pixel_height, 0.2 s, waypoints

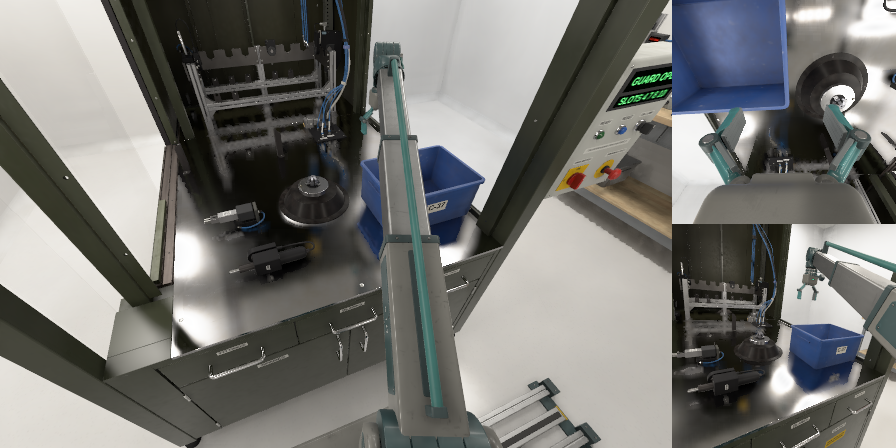R 145 441 930, 0 100 0, -94 0 -33, 96. Camera 801, 0 69 73, 100 0 0

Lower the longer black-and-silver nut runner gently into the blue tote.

R372134351500498500500
